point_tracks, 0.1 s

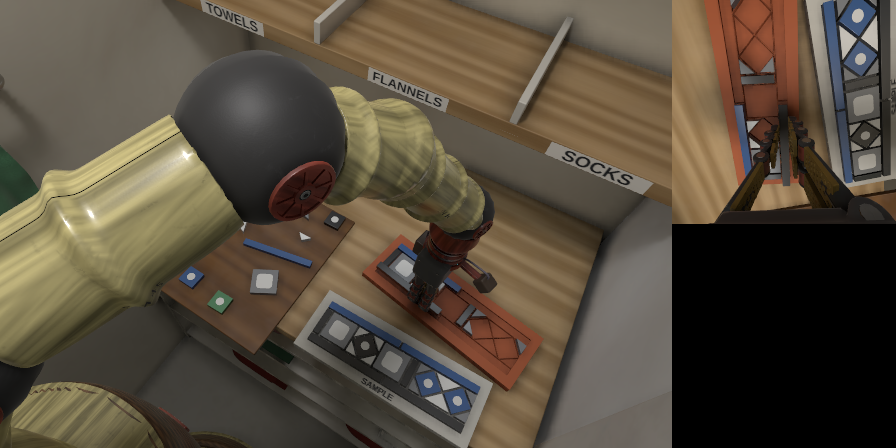R 168 135 874, -4 56 83, -68 60 -43, 14. Base. Camera 845, 3 -56 -83
0: (437.3, 263.5, 0.775)
1: (428.2, 288.0, 0.882)
2: (417.7, 299.8, 0.867)
base: (0.000, 0.000, 0.000)

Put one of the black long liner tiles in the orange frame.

0: (436.8, 265.7, 0.779)
1: (427.3, 290.3, 0.885)
2: (417.8, 301.0, 0.872)
